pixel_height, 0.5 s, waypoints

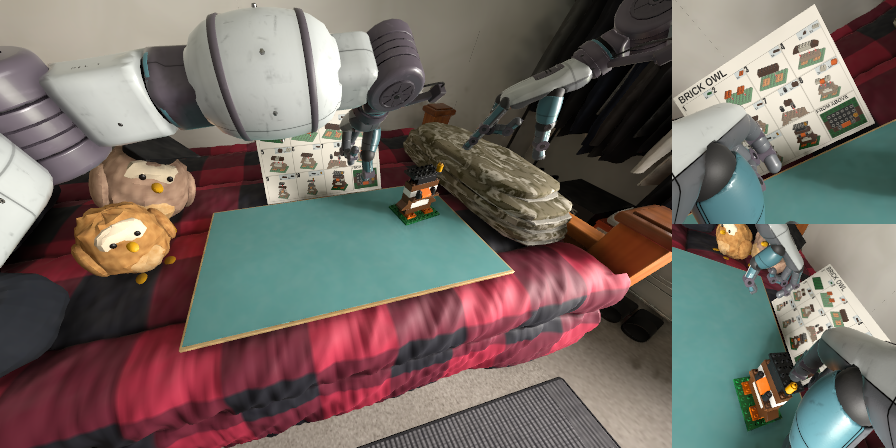R 383 219 498, 1 100 0, -93 1 37, 85, tips 22 -14 152, 22 129 153, 9 54 93. L 53 274 500, 0 100 1, 37 1 -93, 38, tips 22 -18 143, 22 -98 145, 9 -54 93. Camera 481, 0 68 74, 100 0 0

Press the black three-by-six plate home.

done
